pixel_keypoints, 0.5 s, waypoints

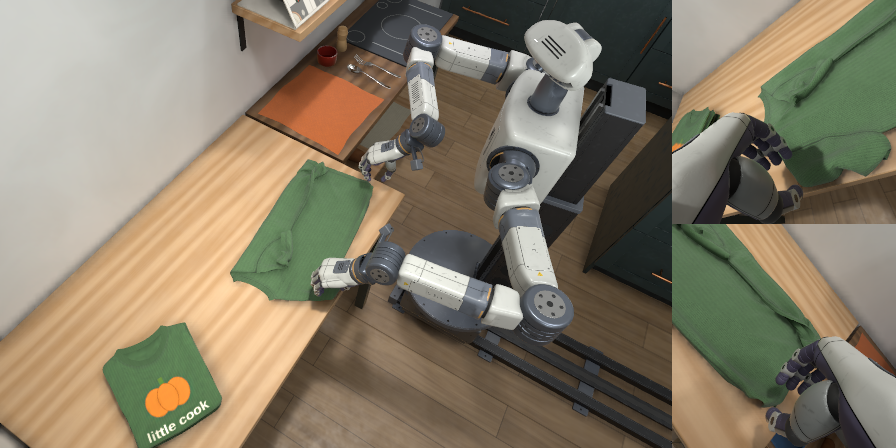R 120 -137 1361, -6 56 83, -99 -14 2, 28, tips 15 27 124, 21 69 125, 4 71 125, -12 71 121, -28 73 109. L -3 150 1156, -7 56 83, 95 29 -12, 32, tips 15 -25 124, 21 -71 125, 4 -72 125, -12 -72 122, -27 -74 109. Base. Camera 1917, 7 -56 -83

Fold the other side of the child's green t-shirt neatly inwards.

R541409529545451526526446527t500496500i500502500r500500500l500500500 L499567539507605536485595536t500504501i500499501m500500500r500500500l500500500 B500500500
